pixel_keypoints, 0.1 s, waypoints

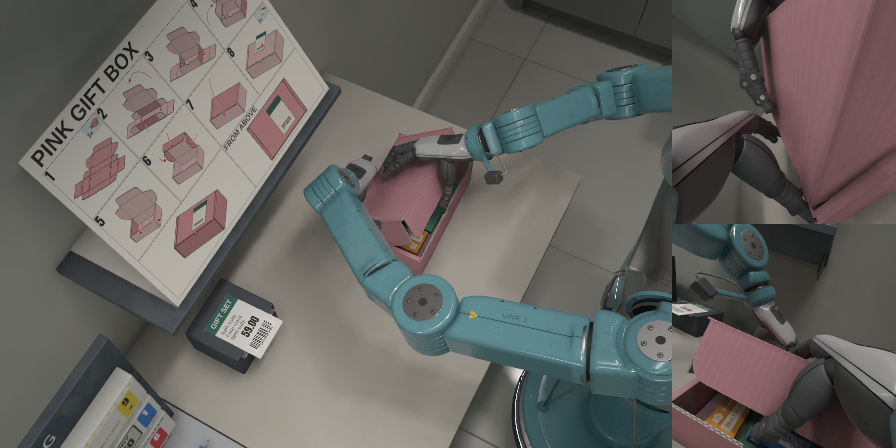R 144 -67 1471, -31 68 67, -87 -48 8, 96, tips 15 -9 123, 21 106 124, 4 106 125. L 38 -48 1522, -6 42 90, -43 81 -41, 96, tips 15 12 123, 21 -106 124, 4 -107 125. Base. Camera 1377, -7 -48 -88

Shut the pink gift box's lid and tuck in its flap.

R607368497607465497553421497t500505501i500496501m500496500 L526415501507498501533425500t501500500i501500500m500500500 B499500500
